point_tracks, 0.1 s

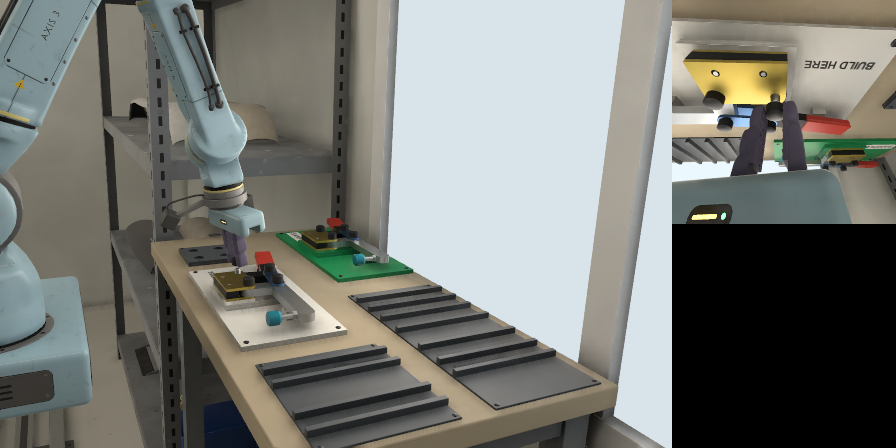R -167 51 1004, 9 94 33, -64 -20 74, 17. Base. Camera 352, 3 -97 -24
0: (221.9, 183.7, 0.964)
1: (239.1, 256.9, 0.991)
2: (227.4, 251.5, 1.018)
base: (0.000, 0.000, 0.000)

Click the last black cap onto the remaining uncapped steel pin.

0: (221.9, 185.9, 0.965)
1: (236.4, 257.7, 0.998)
2: (230.0, 254.7, 1.013)
